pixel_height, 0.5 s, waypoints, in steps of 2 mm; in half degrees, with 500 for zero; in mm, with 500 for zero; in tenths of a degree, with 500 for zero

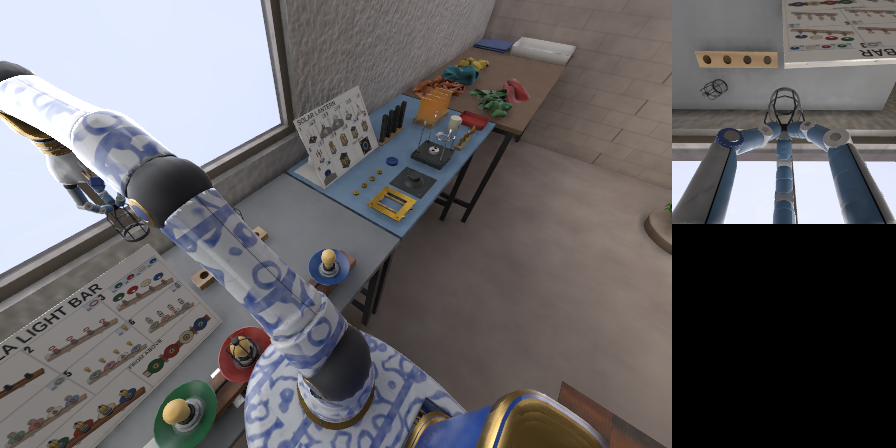R -503 423 428, -6 100 4, -93 -4 -37, 10, tips 0 -13 146, 11 7 145, -11 7 146. Base. Camera 1602, 0 76 65, 100 0 0

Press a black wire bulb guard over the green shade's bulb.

R109209613499500499490t500512494i485491491m516491491 B500500500
